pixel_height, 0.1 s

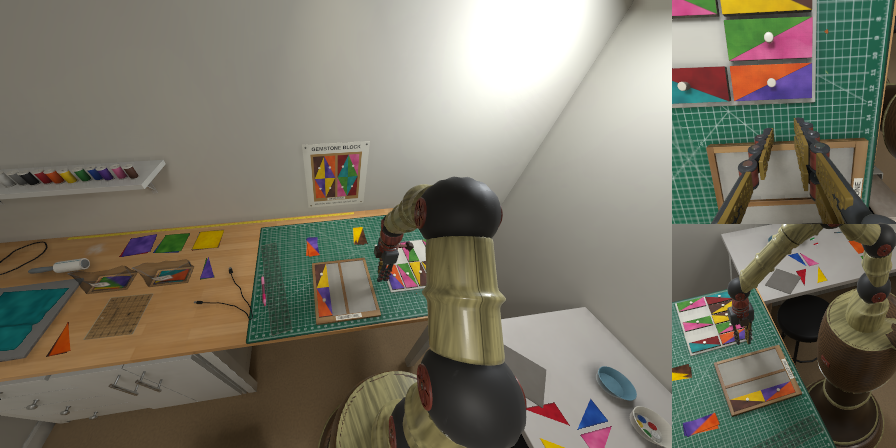R 191 791 535, -1 100 -1, 14 -1 -99, 28. Base. Camera 863, 0 69 73, 100 0 0

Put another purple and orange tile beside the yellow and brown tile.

R391270065501500499500 B500500500
